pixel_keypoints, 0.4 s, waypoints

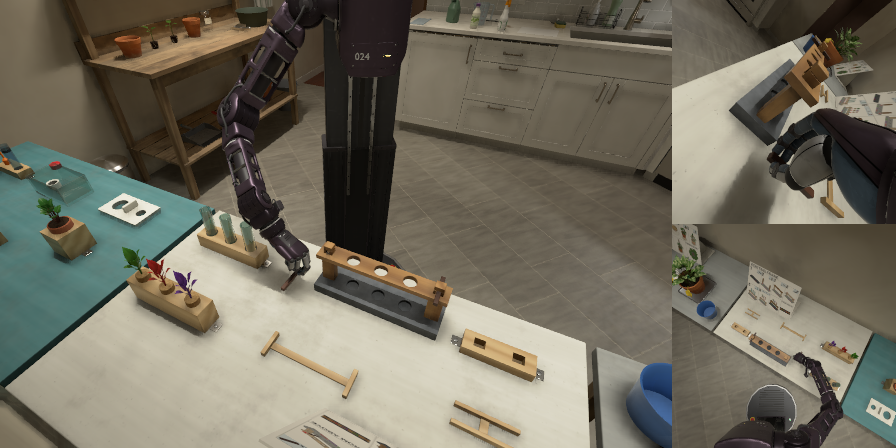R -98 115 884, 1 82 57, 88 27 -39, 7, tips 13 30 103, 20 49 105, 6 49 104, -8 35 48, -18 34 43. Base. Camera 724, 0 -75 -66

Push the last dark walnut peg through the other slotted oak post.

R470465512470523509476526513t501505498i499497499m500497499r500500500l500499500 B500500500
